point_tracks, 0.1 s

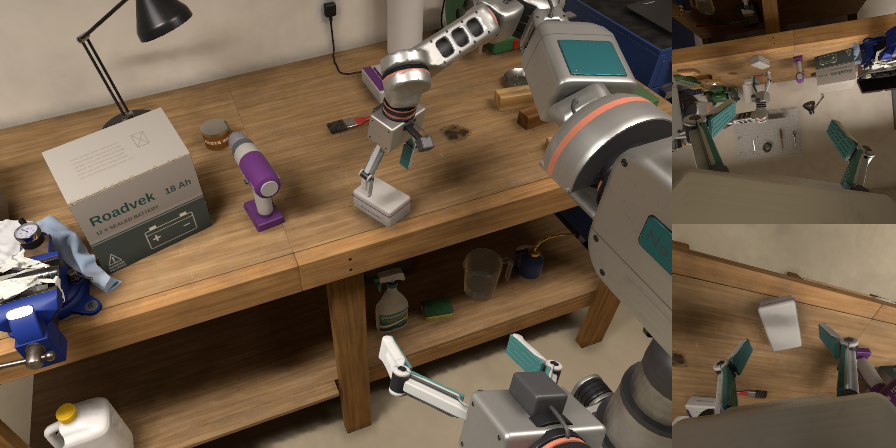R 108 -103 1188, -6 61 79, -72 52 -46, 112. L 126 132 612, -27 -34 90, -95 -5 -30, 144. Camera 886, -7 -71 -70
0: (393.3, 133.2, 1.093)
1: (405.7, 160.2, 1.218)
2: (364.0, 190.2, 1.157)
10: (509.9, 414.1, 0.505)
11: (380.7, 344.4, 0.588)
12: (513.4, 341.6, 0.637)

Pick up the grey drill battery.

0: (392.1, 137.6, 1.105)
1: (404.6, 164.0, 1.230)
2: (363.2, 193.7, 1.169)
10: (509.9, 414.1, 0.504)
11: (380.8, 344.3, 0.588)
12: (513.5, 341.8, 0.637)
